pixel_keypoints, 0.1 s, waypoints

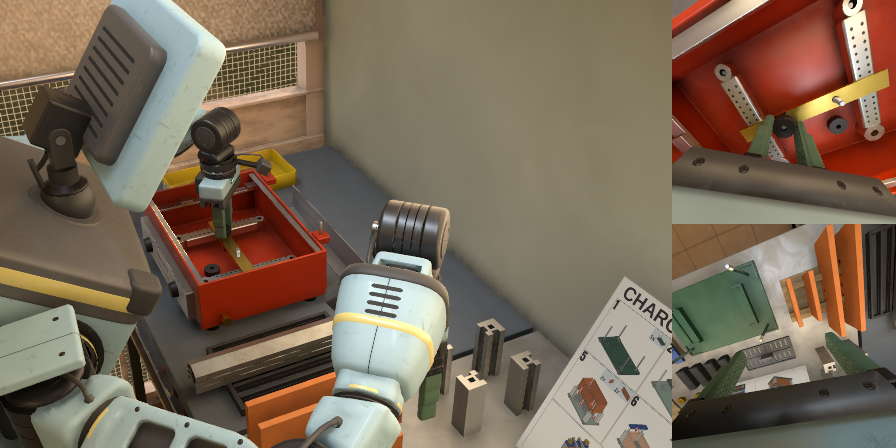R 85 189 1029, 0 85 53, -37 -49 79, 110. L -220 6 1633, 0 85 52, -19 51 -84, 29. Base. Camera 943, 0 -85 -53

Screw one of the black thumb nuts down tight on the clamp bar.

R572610500 L383424501383516498392493504 B501500500
